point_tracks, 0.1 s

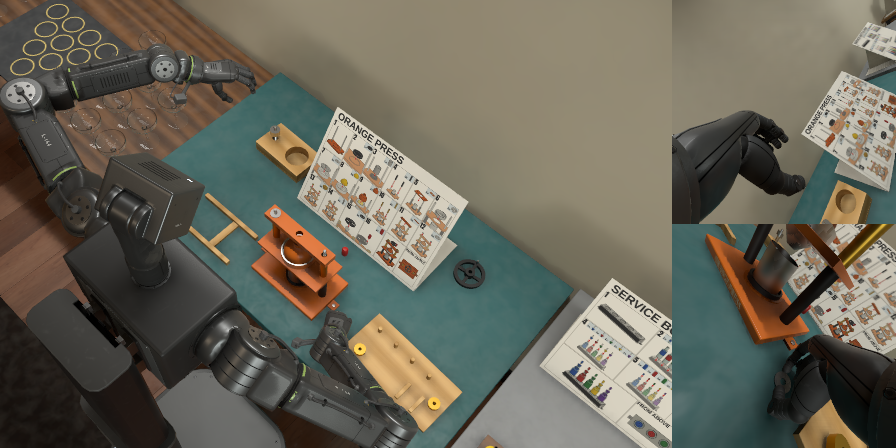R -12 272 1737, -3 47 88, 22 -86 47, 11, tips 14 22 91, 15 54 92, 6 36 56, -8 34 51, -18 33 46. L -226 -308 1634, 38 40 83, -90 36 23, 48, tips 12 -9 105, 17 -70 106, 3 -70 106, -11 -70 102, -23 -72 92. Base. Camera 1622, 5 -52 -85
0: (331.4, 314.0, 1.631)
1: (328.7, 336.6, 1.730)
2: (331.5, 325.3, 1.744)
3: (0.014, 0.022, 0.091)
4: (0.015, 0.054, 0.092)
5: (0.006, 0.036, 0.056)
6: (-0.008, 0.034, 0.051)
7: (-0.018, 0.033, 0.046)
10: (212.8, 62.9, 1.534)
11: (227.0, 98.8, 1.642)
12: (252.0, 87.1, 1.626)
13: (0.012, -0.009, 0.105)
14: (0.017, -0.070, 0.106)
15: (0.003, -0.070, 0.106)
16: (-0.011, -0.070, 0.102)
17: (-0.023, -0.072, 0.092)
base: (0.000, 0.000, 0.000)

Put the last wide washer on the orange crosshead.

0: (331.6, 312.8, 1.626)
1: (329.4, 333.5, 1.727)
2: (331.2, 326.1, 1.736)
3: (0.014, 0.030, 0.087)
4: (0.016, 0.042, 0.086)
5: (0.006, 0.036, 0.054)
6: (-0.009, 0.034, 0.049)
7: (-0.018, 0.034, 0.044)
10: (213.0, 62.8, 1.535)
11: (227.1, 98.7, 1.643)
12: (252.1, 87.0, 1.627)
13: (0.013, -0.009, 0.105)
15: (0.003, -0.071, 0.106)
